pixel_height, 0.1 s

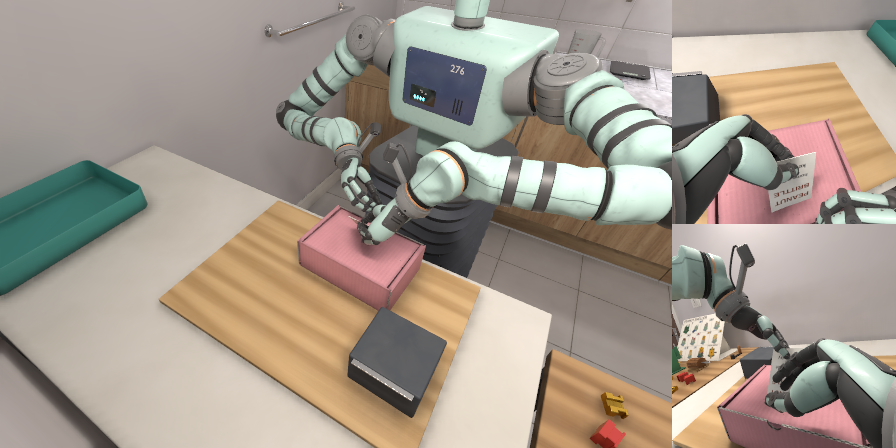R 88 460 579, 65 49 -58, -57 -20 -80, 13, tips 13 26 105, 18 52 105, 3 52 105. L 59 453 502, -35 63 69, 43 -55 72, 0, tips 12 -33 103, 16 -41 105, 3 -42 104. Base. Camera 600, 1 67 74, 100 -2 0

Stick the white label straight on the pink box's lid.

R373215123500500500499t500500500i500500500m500500500 L359233130500500500500t501487495i501508496m500504498 B500500500
